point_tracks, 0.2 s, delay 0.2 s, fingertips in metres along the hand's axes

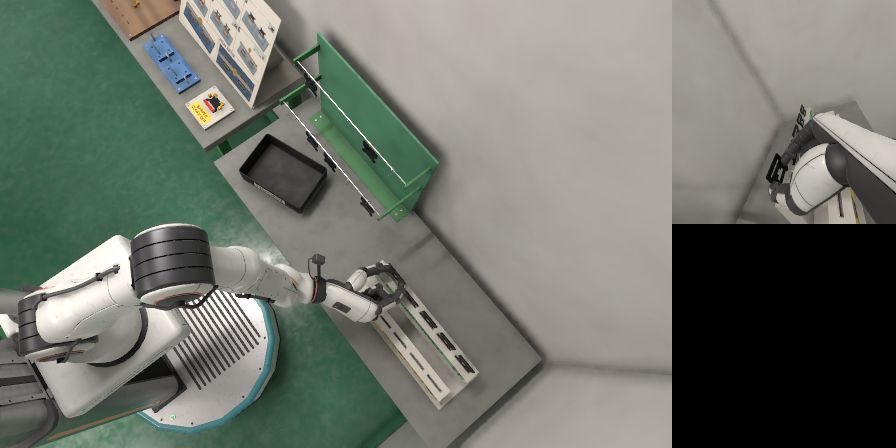R 147 138 1068, 72 -38 57, 59 77 -24, 18, tips 22 39 177, 21 94 178, 9 62 94, -14 59 84, -31 58 76. Base. Camera 1186, 0 -28 -96
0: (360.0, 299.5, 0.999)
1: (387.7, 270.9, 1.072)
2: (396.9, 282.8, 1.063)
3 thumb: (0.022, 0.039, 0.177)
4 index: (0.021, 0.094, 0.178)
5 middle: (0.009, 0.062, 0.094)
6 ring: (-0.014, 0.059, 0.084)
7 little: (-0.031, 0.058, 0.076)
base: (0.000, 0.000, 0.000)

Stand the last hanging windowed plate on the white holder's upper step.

0: (359.6, 299.9, 1.005)
1: (389.1, 273.8, 1.076)
2: (394.6, 280.8, 1.071)
3 thumb: (0.022, 0.044, 0.176)
4 index: (0.022, 0.089, 0.177)
6 ring: (-0.015, 0.060, 0.084)
7 little: (-0.030, 0.057, 0.077)
